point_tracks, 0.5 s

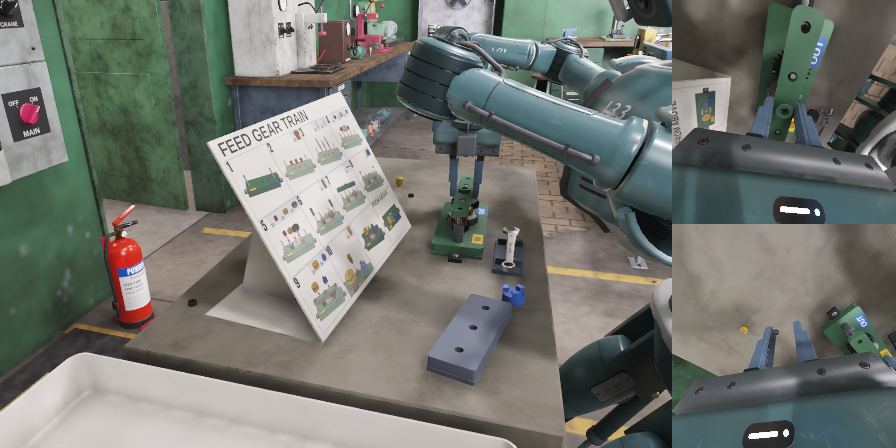R 241 -187 1163, 2 92 39, 64 29 -71, 26. L 240 -63 973, 2 92 39, 95 10 -29, 29. Base. Camera 1274, -2 -92 -39
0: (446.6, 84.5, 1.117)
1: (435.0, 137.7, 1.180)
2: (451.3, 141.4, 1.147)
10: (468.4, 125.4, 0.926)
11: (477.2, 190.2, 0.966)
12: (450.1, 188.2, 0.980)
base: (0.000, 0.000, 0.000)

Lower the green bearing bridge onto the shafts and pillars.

0: (446.7, 84.5, 1.116)
1: (435.1, 137.7, 1.180)
2: (451.4, 141.3, 1.147)
10: (467.7, 132.1, 0.931)
11: (468.5, 195.7, 0.975)
12: (457.5, 194.8, 0.981)
